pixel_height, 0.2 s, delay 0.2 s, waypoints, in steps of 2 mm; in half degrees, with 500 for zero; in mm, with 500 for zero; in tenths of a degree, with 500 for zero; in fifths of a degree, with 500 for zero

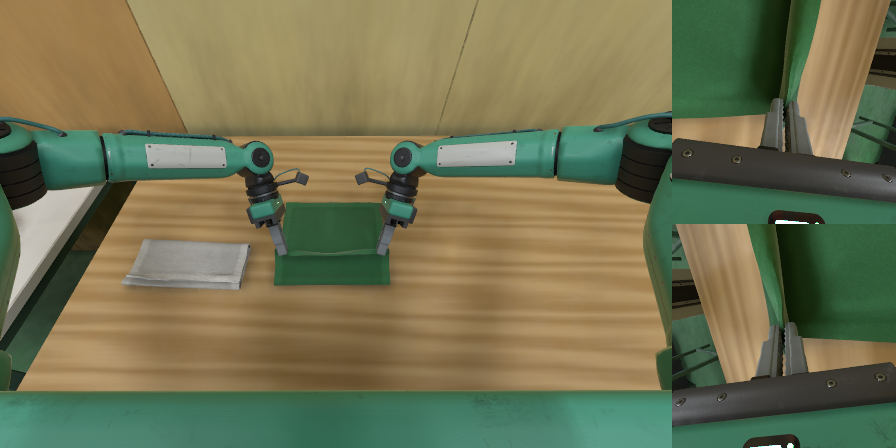R 105 575 374, -26 78 -57, 1 59 81, 4. L -124 576 373, 26 78 -57, 0 -59 -81, 4. Base. Head 0 52. Camera 1435, 0 79 61, 100 0 0

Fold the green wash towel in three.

R379243418483500500499 L284243418483500501496 B500500500 E500500
